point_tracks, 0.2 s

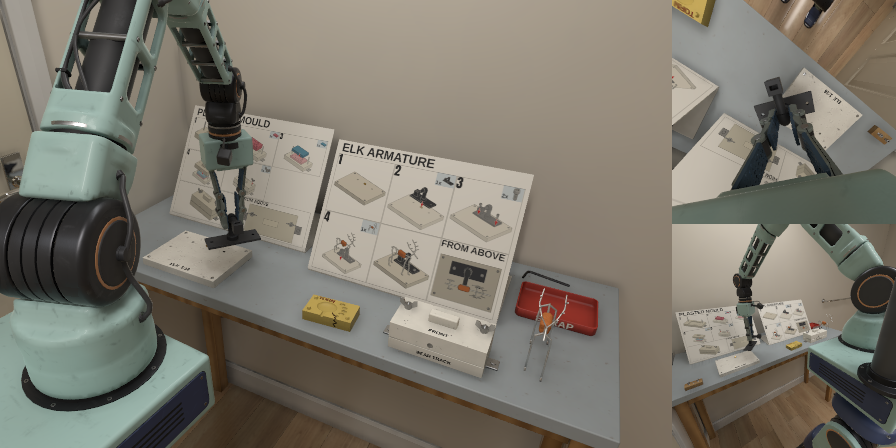R -224 -15 1072, -3 88 47, -91 17 -38, 19. Camera 636, 2 -88 -48
0: (226.5, 163.4, 1.015)
1: (239.5, 214.4, 1.079)
2: (221.5, 217.4, 1.064)

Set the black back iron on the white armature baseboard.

0: (217.4, 160.7, 1.031)
1: (226.8, 212.1, 1.090)
2: (217.4, 212.6, 1.087)
